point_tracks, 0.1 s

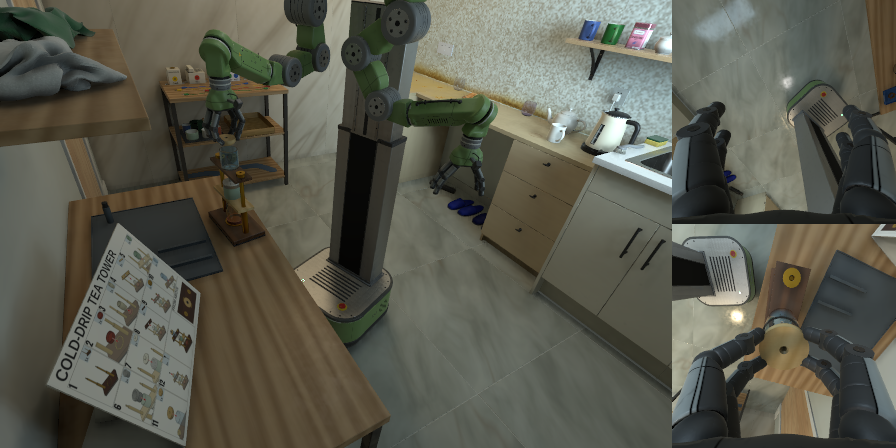R -343 -271 1139, -7 82 57, -64 40 -66, 40, tips 19 -28 146, 18 28 146, -18 28 146, -18 -28 146. L 392 -114 1183, -7 82 57, -100 -3 -7, 126, tips 18 74 147, 18 -74 147, -18 -74 147, -18 74 147. Base. Camera 791, 7 -82 -57
0: (220.7, 97.0, 1.070)
1: (232.8, 133.7, 1.158)
2: (216.7, 138.5, 1.119)
3: (0.019, -0.028, 0.146)
4: (0.018, 0.028, 0.146)
5: (-0.018, 0.028, 0.146)
6: (-0.018, -0.028, 0.146)
10: (466.2, 153.5, 1.114)
11: (434.1, 187.0, 1.177)
12: (478.0, 188.7, 1.188)
13: (0.018, 0.074, 0.147)
14: (0.018, -0.074, 0.147)
15: (-0.018, -0.074, 0.147)
16: (-0.018, 0.074, 0.147)
base: (0.000, 0.000, 0.000)

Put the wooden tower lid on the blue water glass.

0: (220.9, 97.5, 1.072)
1: (231.0, 134.7, 1.155)
2: (219.0, 138.3, 1.125)
3: (0.018, -0.018, 0.144)
4: (0.019, 0.013, 0.142)
5: (-0.017, 0.013, 0.142)
6: (-0.017, -0.012, 0.142)
